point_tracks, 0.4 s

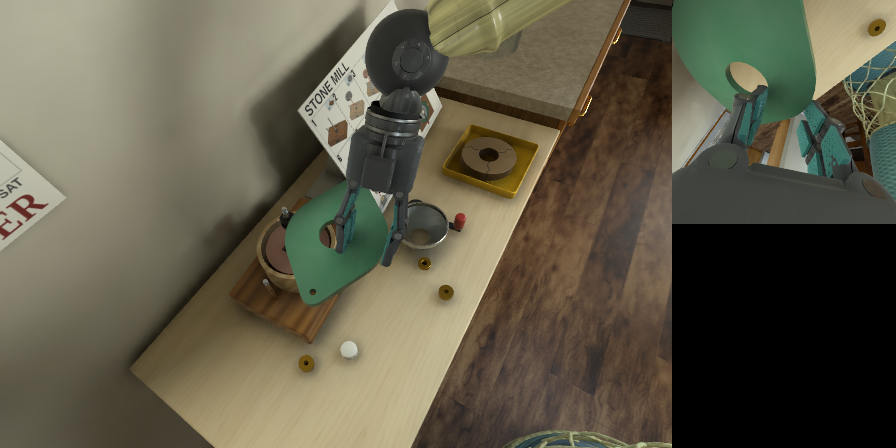R 44 22 499, -13 86 49, 95 25 -19, 50. Camera 675, -12 -57 -82
0: (384.5, 155.4, 0.440)
1: (342.6, 232.6, 0.505)
2: (392.0, 246.0, 0.492)

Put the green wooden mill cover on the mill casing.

0: (329.1, 127.3, 0.459)
1: (294.4, 201.2, 0.528)
2: (330.9, 216.9, 0.512)
